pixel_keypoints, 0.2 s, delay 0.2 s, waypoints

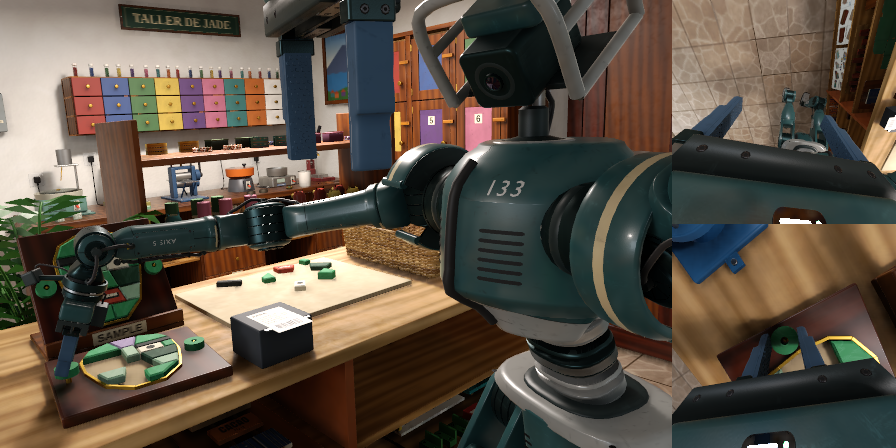R -462 237 912, -28 96 7, -32 -16 93, 36. L -4 -50 338, 5 98 19, -36 -16 92, 110. Base. Camera 438, -5 -98 -19

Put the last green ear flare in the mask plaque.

R248613501229716520231709483 L483106500 B500500500
